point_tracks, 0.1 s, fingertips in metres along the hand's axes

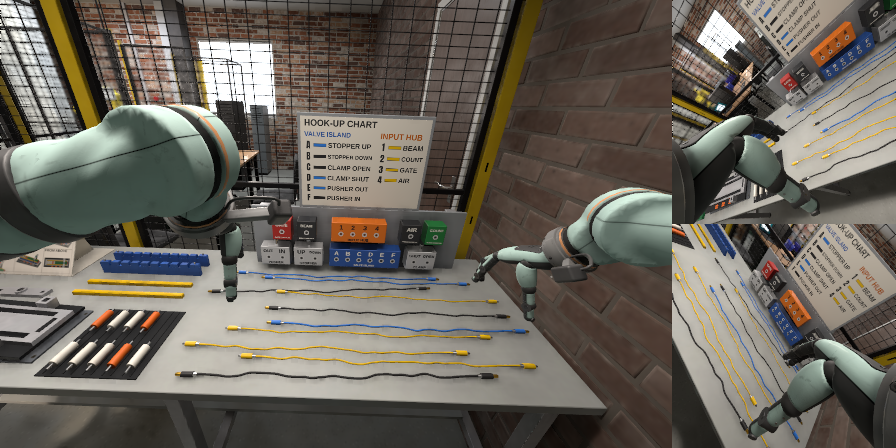R 287 121 432, -4 90 43, -30 -42 86, 81, tips 13 -10 103, 20 89 104, 5 90 105. L -147 67 357, -3 90 43, 30 42 -86, 81, tips 13 10 103, 20 -89 104, 5 -89 105. Base. Head -17 19. Camera 591, 3 -90 -43
0: (525.7, 231.4, 0.380)
1: (528.7, 314.4, 0.388)
2: (477.7, 275.7, 0.475)
3 thumb: (0.013, -0.010, 0.103)
4 index: (0.020, 0.089, 0.104)
5 middle: (0.005, 0.090, 0.105)
10: (218.5, 189.0, 0.306)
11: (230.1, 292.8, 0.314)
12: (234.1, 251.7, 0.400)
13 thumb: (0.013, 0.010, 0.103)
14 index: (0.020, -0.089, 0.104)
15 middle: (0.005, -0.089, 0.105)
base: (0.000, 0.000, 0.000)
head: (-0.303, 0.330)

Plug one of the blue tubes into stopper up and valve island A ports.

0: (524.0, 231.8, 0.383)
1: (527.0, 314.2, 0.391)
2: (476.6, 275.8, 0.478)
3 thumb: (0.013, -0.008, 0.104)
4 index: (0.020, 0.085, 0.105)
5 middle: (0.005, 0.087, 0.105)
10: (217.8, 190.4, 0.307)
11: (229.3, 293.6, 0.315)
12: (233.5, 252.4, 0.402)
13 thumb: (0.013, 0.008, 0.104)
14 index: (0.020, -0.085, 0.105)
15 middle: (0.005, -0.087, 0.105)
